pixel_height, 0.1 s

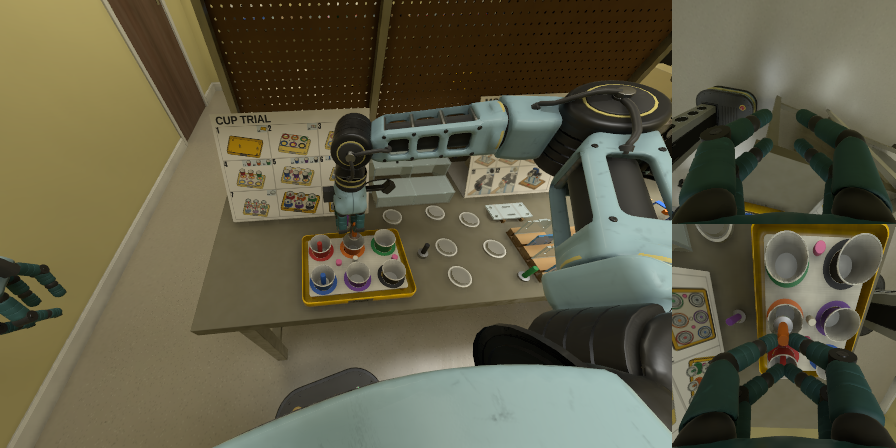R 28 434 335, 0 100 0, 14 0 -99, 7, tips 19 -12 130, 19 11 131, -19 6 128, -19 -6 128. L -509 404 133, 0 100 0, -47 0 88, 24, tips 19 20 131, 19 -20 131, -19 -20 131, -19 20 131. Base. Head -18 52. Camera 565, 0 79 61, 100 0 0

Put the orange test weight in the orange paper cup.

R346225130499500500493t500510496i500484493m500492496r500509496 L040305161m500500500r500500500
